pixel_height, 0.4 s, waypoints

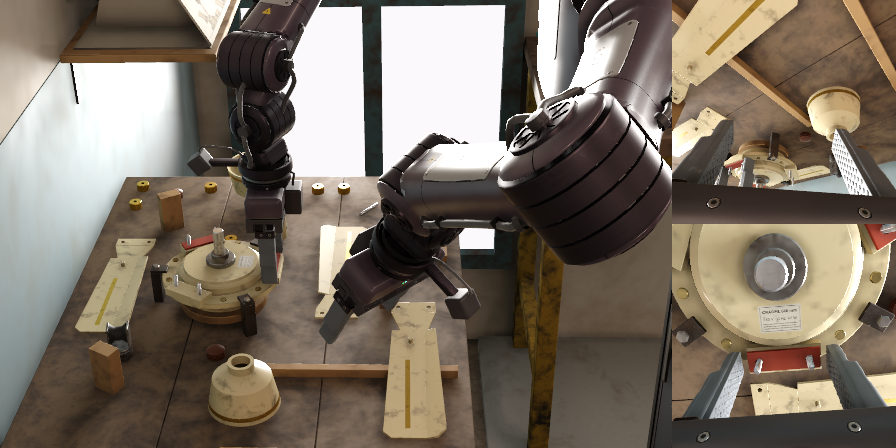R -111 794 1270, 0 100 0, 5 0 100, 67. L 5 714 1021, -33 87 37, -74 0 -67, 80. Base. Camera 861, -2 50 86, 100 3 0

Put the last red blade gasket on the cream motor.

R273246083500500500500 L359313147500500500500 B500500500
